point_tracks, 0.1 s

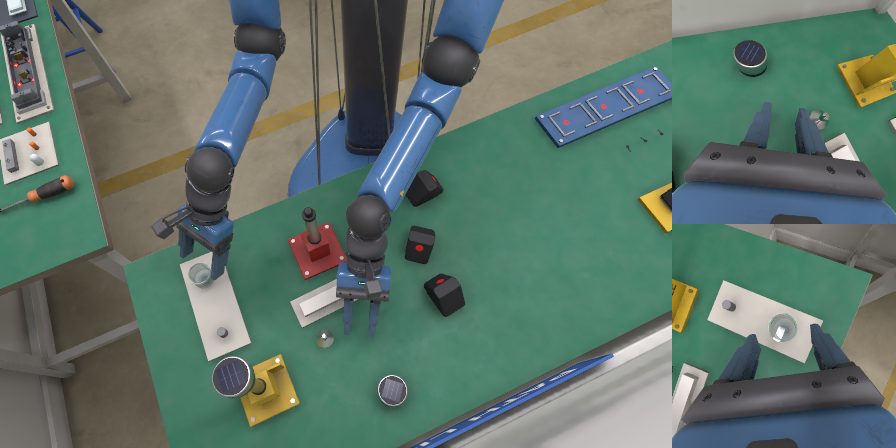R -265 73 898, -25 73 64, -82 -50 26, 72. L 46 195 863, -4 93 36, -100 -7 6, 36. Base. Camera 920, -5 -40 -91
0: (205.0, 214.8, 0.822)
1: (218.6, 272.1, 0.886)
2: (184.0, 247.8, 0.910)
10: (363.3, 269.4, 0.819)
11: (344.5, 324.5, 0.865)
12: (373.7, 327.1, 0.861)
base: (0.000, 0.000, 0.000)

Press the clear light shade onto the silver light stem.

0: (205.0, 225.5, 0.840)
1: (218.3, 281.0, 0.904)
2: (184.4, 256.9, 0.928)
10: (363.4, 267.3, 0.805)
11: (339.7, 325.0, 0.844)
12: (376.2, 323.9, 0.855)
